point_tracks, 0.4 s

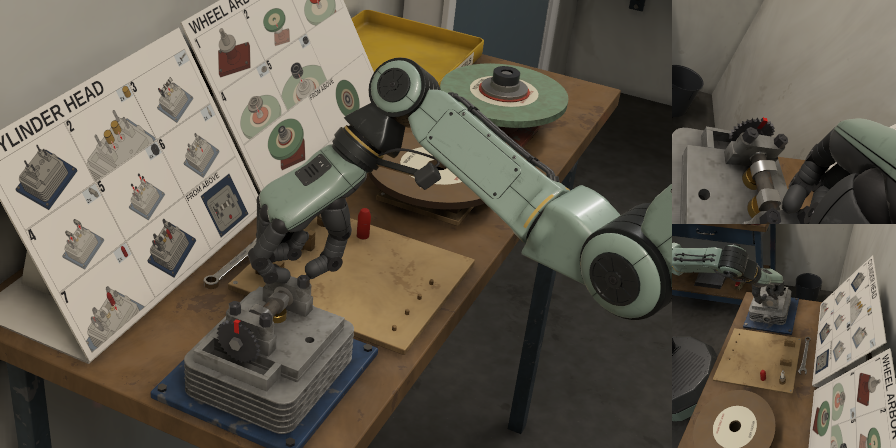R -49 66 1367, -12 85 52, -90 13 -41, 8, tips 23 37 129, 24 76 131, 8 52 89, -13 48 79. Camera 918, 5 -84 -55
0: (305.0, 192.8, 1.305)
1: (305.6, 275.8, 1.373)
2: (284.3, 279.2, 1.361)
3: (0.023, 0.037, 0.129)
4: (0.024, 0.076, 0.131)
5: (0.008, 0.052, 0.089)
6: (-0.013, 0.048, 0.079)

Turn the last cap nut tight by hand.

0: (303.8, 200.0, 1.290)
1: (304.6, 283.6, 1.358)
2: (282.9, 287.1, 1.346)
5: (0.008, 0.053, 0.089)
